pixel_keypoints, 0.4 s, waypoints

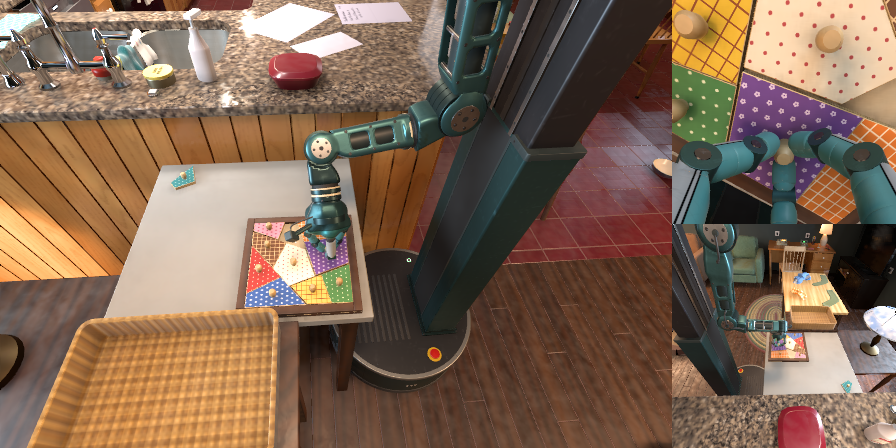R -19 58 774, -1 65 76, -18 -75 63, 9, tips 0 -13 152, 11 6 152, -11 6 152. Base. Camera 1414, 2 -63 -77

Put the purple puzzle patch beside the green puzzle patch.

R492485506492541509491531502t500501499i498498498m502498498 B500500500
